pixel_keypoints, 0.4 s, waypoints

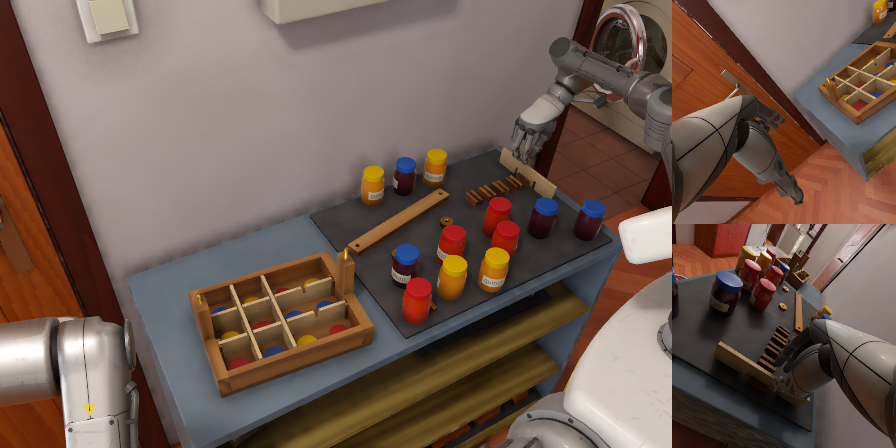R 477 -171 1474, -6 75 65, -87 28 -41, 15, tips 16 35 134, 26 66 136, 6 66 136, -11 44 72. L -325 207 770, -2 74 68, 35 64 -69, 104, tips 9 10 133, 25 -112 135, 7 -113 135, -11 -113 131. Base. Camera 944, 2 -74 -68

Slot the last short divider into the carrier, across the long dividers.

R700349514692408515680414513t500499500i500500500m500500500r500500500 L223651500 B500500500
